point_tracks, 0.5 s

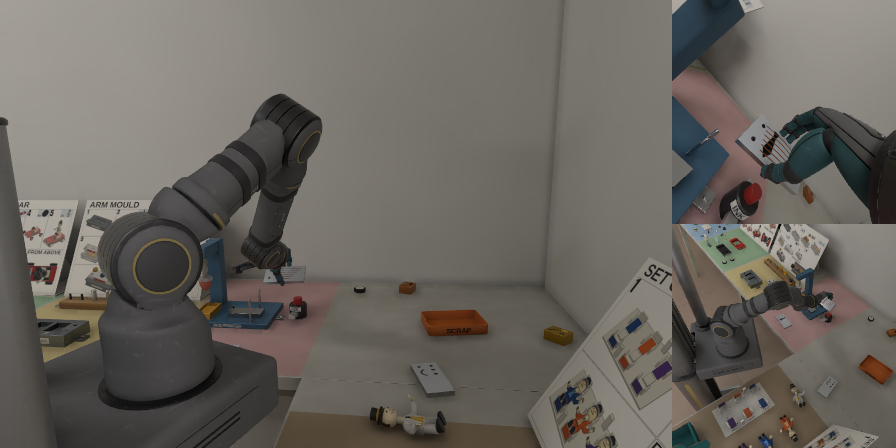R -129 120 1108, 15 74 65, 6 -67 74, 44, tips 13 11 105, 18 68 105, 3 68 105. Base. Camera 443, -2 -98 -19
0: (270.6, 236.7, 1.029)
1: (280.8, 281.7, 1.084)
2: (284.5, 262.2, 1.132)
3: (0.013, 0.011, 0.105)
4: (0.018, 0.068, 0.105)
5: (0.003, 0.068, 0.105)
base: (0.000, 0.000, 0.000)

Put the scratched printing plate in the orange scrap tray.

0: (317.0, 243.7, 1.014)
1: (333.6, 278.0, 1.091)
2: (332.2, 260.9, 1.121)
3: (0.015, 0.039, 0.098)
4: (0.017, 0.050, 0.102)
5: (0.004, 0.058, 0.103)
